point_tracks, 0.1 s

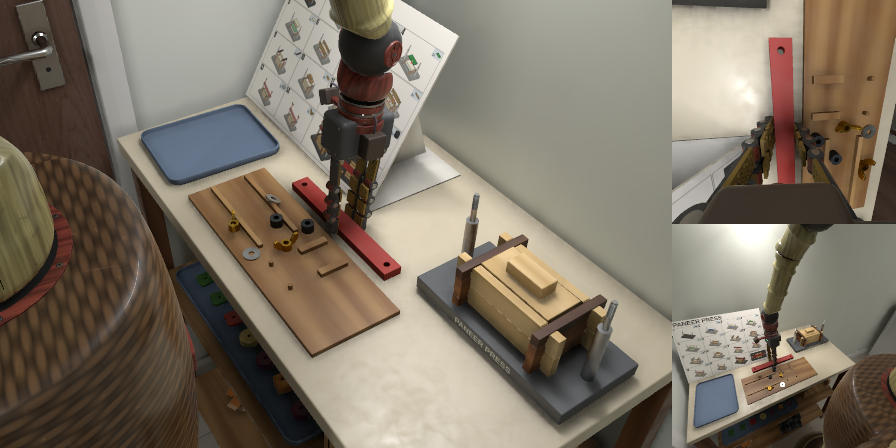R 13 -12 1094, -11 80 59, -82 26 -51, 30. Camera 732, 0 -75 -66
0: (353.7, 147.4, 1.023)
1: (356.8, 211.4, 1.106)
2: (329.9, 219.6, 1.081)

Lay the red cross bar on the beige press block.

0: (354.3, 140.3, 1.016)
1: (355.3, 205.8, 1.097)
2: (332.6, 212.7, 1.076)
